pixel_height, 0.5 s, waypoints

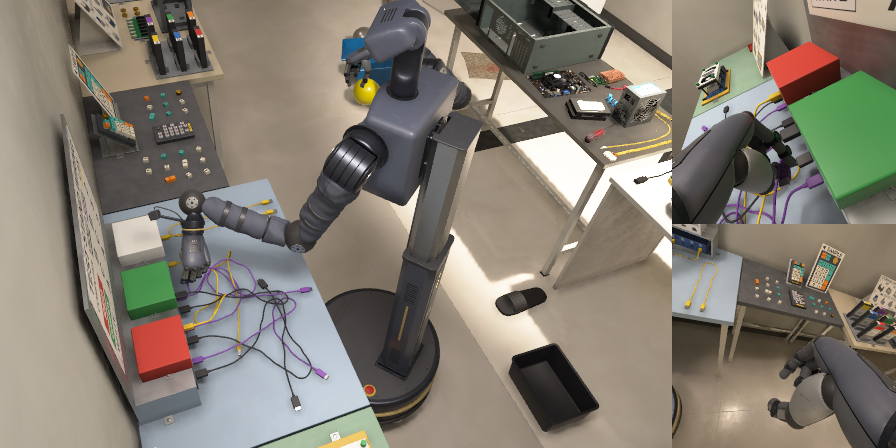R 128 1128 1697, -1 98 -20, -100 0 7, 16, tips 15 25 125, 15 69 126, 7 43 74, -10 40 66, -22 39 60. L -353 1297 950, -23 96 -17, -36 8 93, 0, tips -2 -49 117, 21 -46 122, 7 -45 62, -10 -43 56, -22 -42 51. Base. Camera 1423, 4 74 67, 100 -5 0

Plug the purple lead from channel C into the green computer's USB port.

R355082294500500500499t500501500i500500500m500500500r500500500l500500499 L184280126t518491498i499510495m500500500r499500500l500500500 B500500500
